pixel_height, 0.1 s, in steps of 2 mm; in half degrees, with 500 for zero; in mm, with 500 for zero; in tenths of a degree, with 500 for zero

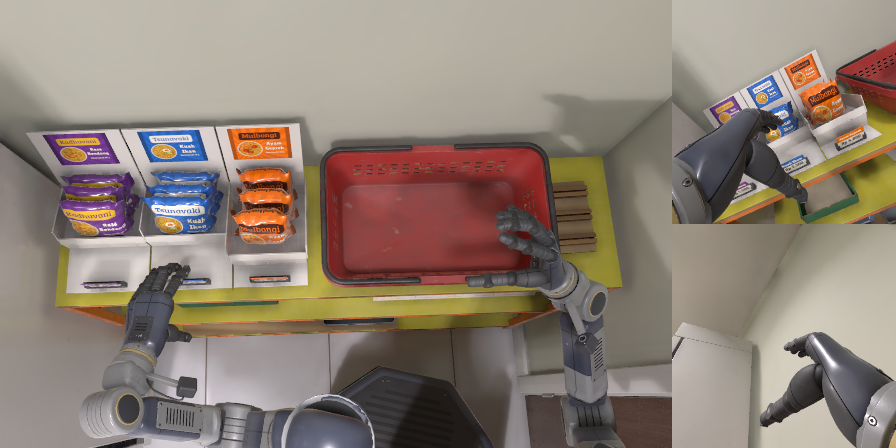R 220 859 183, -98 -20 0, 19 -90 40, 96, tips 15 -14 123, 21 104 125, 4 108 125, -13 108 121, -29 105 102. L -264 1075 148, 23 91 34, 3 34 -94, 96, tips 15 13 123, 21 -107 123, 4 -108 125, -12 -108 121, -28 -106 101. Base. Camera 2061, 0 96 26, 100 0 0

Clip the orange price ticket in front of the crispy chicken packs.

done
